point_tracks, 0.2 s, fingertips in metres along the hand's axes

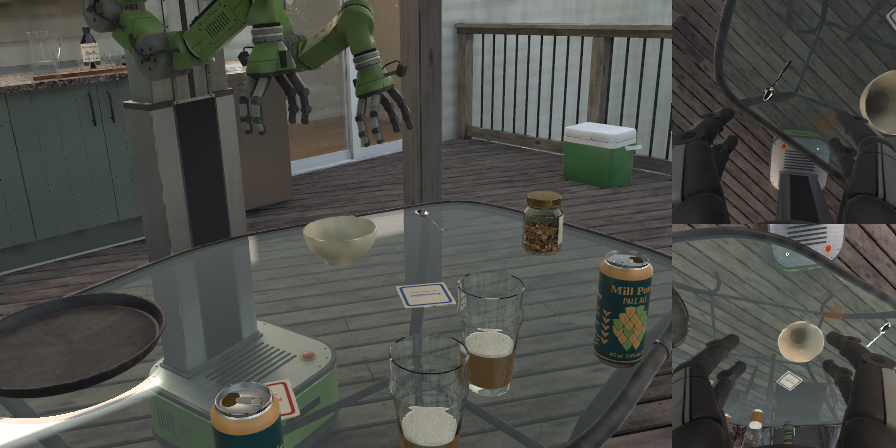R -114 -199 1295, 9 95 29, 68 -27 68, 97, tips 18 -58 147, 18 55 147, -18 55 147, -18 -55 147. L 117 -208 1500, 30 93 20, -58 34 -74, 114, tips 18 66 147, 18 -64 147, -18 -64 147, -18 64 147. Camera 518, -5 -94 -33
0: (269.3, 57.8, 1.260)
1: (253.7, 126.1, 1.256)
2: (298.1, 116.0, 1.335)
3 thumb: (0.018, -0.058, 0.147)
4 index: (0.018, 0.055, 0.147)
5 middle: (-0.018, 0.055, 0.147)
6 ring: (-0.018, -0.055, 0.147)
10: (371.7, 79.1, 1.476)
11: (371.2, 138.3, 1.450)
12: (401.9, 124.2, 1.550)
13 thumb: (0.018, 0.066, 0.147)
14 index: (0.018, -0.064, 0.147)
15 middle: (-0.018, -0.064, 0.147)
16 ring: (-0.018, 0.064, 0.147)

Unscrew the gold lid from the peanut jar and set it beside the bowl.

0: (282.5, 56.5, 1.250)
1: (268.9, 125.0, 1.247)
2: (312.1, 115.5, 1.317)
3 thumb: (0.018, -0.058, 0.148)
4 index: (0.018, 0.047, 0.148)
5 middle: (-0.018, 0.047, 0.148)
6 ring: (-0.018, -0.047, 0.148)
10: (379.9, 83.0, 1.458)
11: (390.0, 139.8, 1.424)
12: (416.3, 125.5, 1.518)
13 thumb: (0.018, 0.060, 0.149)
14 index: (0.018, -0.054, 0.149)
15 middle: (-0.018, -0.054, 0.149)
16 ring: (-0.018, 0.054, 0.149)
